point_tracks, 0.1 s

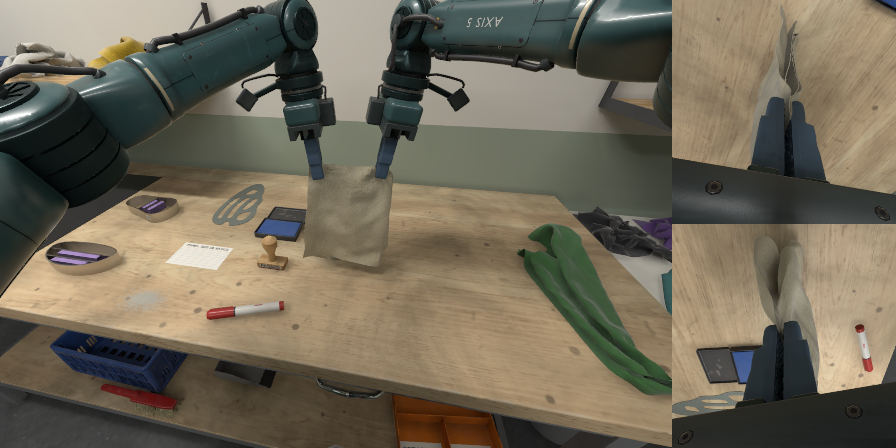R 81 -96 485, -15 81 56, 0 57 -82, 3. L -33 -94 484, 15 82 55, 2 -56 83, 3. Base. Head 0 34. Camera 1075, 0 -83 -56
0: (399.6, 96.4, 0.417)
1: (379.6, 166.5, 0.494)
2: (381.3, 171.7, 0.476)
10: (302.2, 97.2, 0.418)
11: (317.0, 167.6, 0.493)
12: (316.0, 172.7, 0.474)
base: (0.000, 0.000, 0.000)
head: (0.000, 0.599)

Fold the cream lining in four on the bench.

0: (401.7, 96.3, 0.423)
1: (382.2, 165.1, 0.502)
2: (382.6, 170.7, 0.481)
10: (305.7, 94.7, 0.436)
11: (319.9, 163.6, 0.509)
12: (318.0, 167.8, 0.492)
